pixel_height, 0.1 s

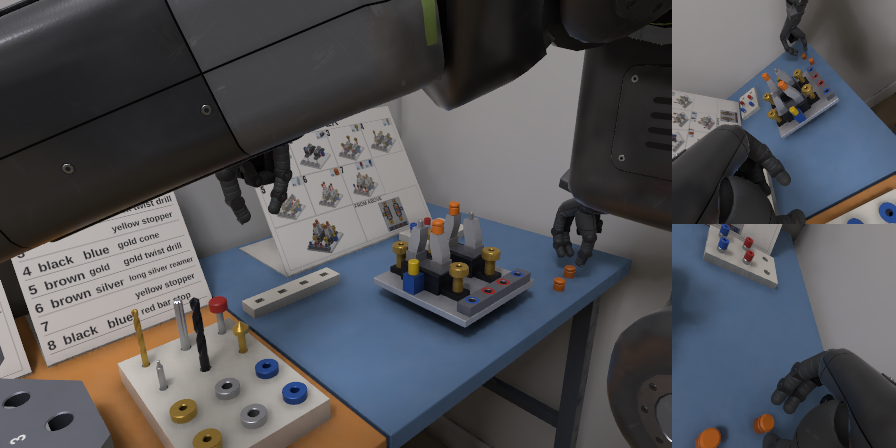R 408 380 796, 0 100 0, -17 0 99, 26, tips 15 27 124, 24 68 125, 6 67 125, -10 40 66, -21 40 59. L -95 174 523, -1 100 0, -73 -1 -68, 14, tips 15 -26 124, 15 -67 126, 6 -43 74, -10 -40 66, -21 -39 59. Base. Camera 425, -2 36 93, 100 4 0

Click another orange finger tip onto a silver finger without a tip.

R571256040500500500501t500500500m500500500r500500500l500500500 L258206251500500500500t500501500i499501500m500500500r500500500l501501499 B500500500
